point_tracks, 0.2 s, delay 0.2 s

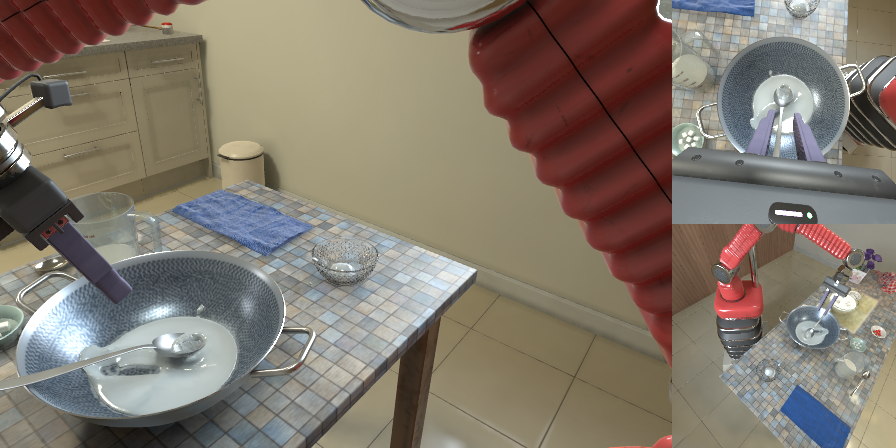R -259 65 546, 25 66 71, 75 34 -58, 32. Camera 1290, 2 -88 -47
0: (33.3, 208.3, 0.461)
1: (95.9, 271.5, 0.561)
2: (117.7, 290.2, 0.531)

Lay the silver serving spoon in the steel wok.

done
